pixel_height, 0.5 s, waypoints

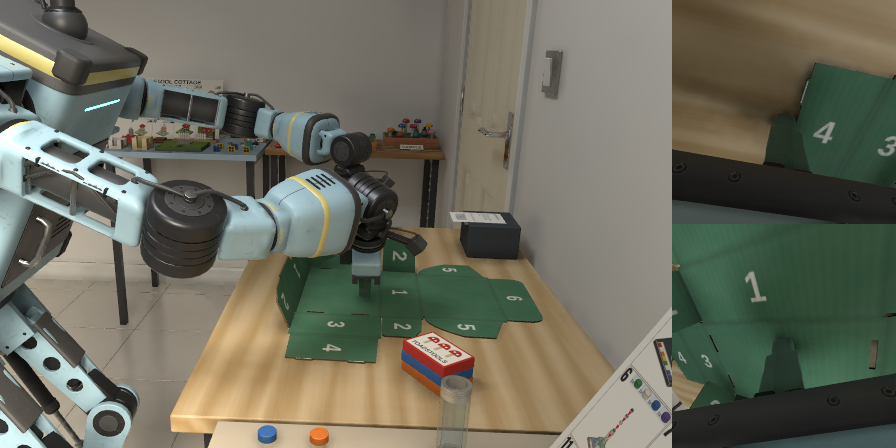R 62 421 984, 2 91 42, -3 42 -91, 0. L 40 425 1277, 1 100 2, -6 2 -100, 0. Base. Camera 437, 1 29 96, 100 -2 0

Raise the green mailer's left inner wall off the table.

R362293006499500501500 L349226047500500500500 B500500500
